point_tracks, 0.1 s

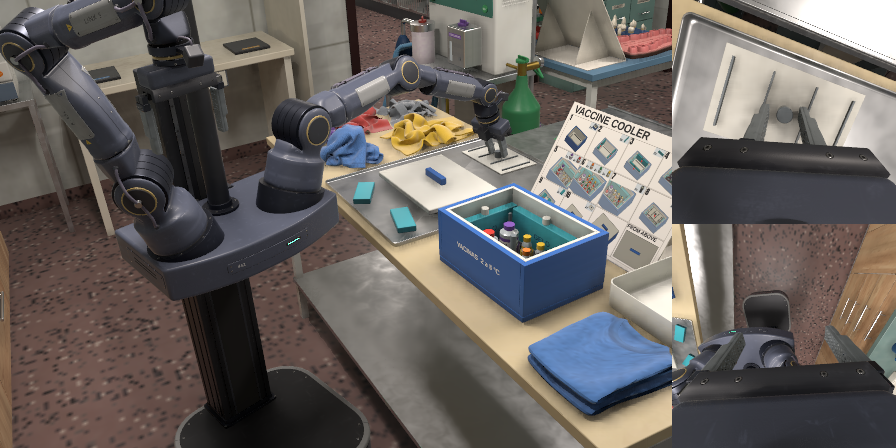R -237 -145 1106, 10 87 48, -77 37 -52, 110. L 497 -224 2087, 36 69 62, 62 32 -71, 39. Base. Camera 883, -10 -87 -48
0: (173.5, 61.0, 1.049)
1: (223.2, 122.0, 1.140)
2: (152.8, 146.2, 1.072)
10: (488.3, 119.3, 2.012)
11: (504.5, 152.5, 2.065)
12: (489.2, 147.8, 2.108)
base: (0.000, 0.000, 0.000)

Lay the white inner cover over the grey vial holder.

10: (488.2, 120.0, 2.013)
11: (504.5, 153.2, 2.066)
12: (489.2, 148.5, 2.109)
